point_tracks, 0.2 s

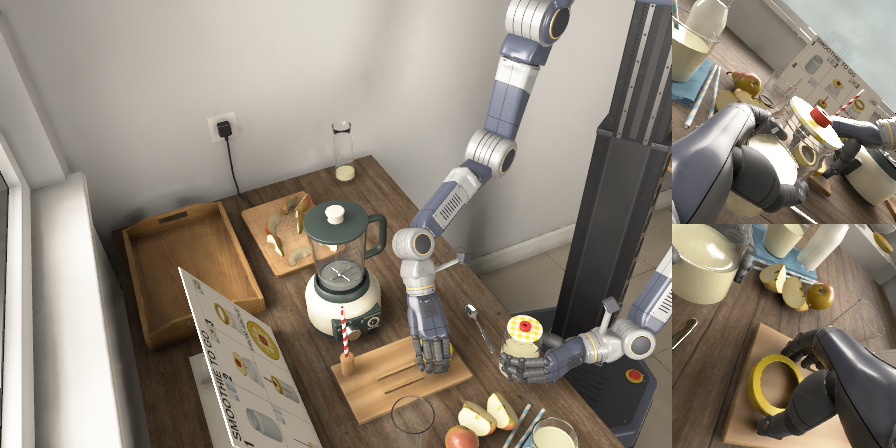R 210 267 1286, 7 76 64, 19 62 -76, 81, tips 15 -1 125, 21 94 126, 4 96 125, -13 94 121, -28 96 106. L 360 250 1233, -84 -13 52, 50 -53 68, 56, tips 19 -11 124, 20 -83 124, 4 -82 125, -13 -85 122, -28 -91 109. Base. Camera 1067, -7 -77 -64
0: (435.3, 310.4, 1.209)
1: (426.0, 330.3, 1.325)
2: (441.1, 367.2, 1.248)
3: (0.015, -0.001, 0.125)
4: (0.021, 0.094, 0.126)
5: (0.004, 0.096, 0.125)
6: (-0.013, 0.094, 0.121)
7: (-0.028, 0.096, 0.106)
10: (572.6, 360.0, 1.170)
11: (516.5, 333.0, 1.259)
12: (505.2, 358.0, 1.206)
13: (0.019, -0.011, 0.124)
14: (0.020, -0.083, 0.124)
15: (0.004, -0.082, 0.125)
16: (-0.013, -0.085, 0.122)
17: (-0.028, -0.091, 0.109)
base: (0.000, 0.000, 0.000)

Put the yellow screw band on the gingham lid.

0: (435.4, 310.5, 1.210)
1: (426.6, 331.5, 1.322)
2: (440.5, 365.8, 1.251)
3: (0.015, 0.003, 0.125)
4: (0.021, 0.090, 0.126)
5: (0.004, 0.091, 0.126)
6: (-0.013, 0.089, 0.121)
7: (-0.028, 0.093, 0.108)
10: (572.6, 359.9, 1.170)
11: (515.5, 335.2, 1.253)
12: (506.3, 355.5, 1.211)
13: (0.019, -0.056, 0.111)
14: (0.020, -0.060, 0.122)
15: (0.004, -0.068, 0.122)
16: (-0.012, -0.080, 0.121)
17: (-0.027, -0.088, 0.109)
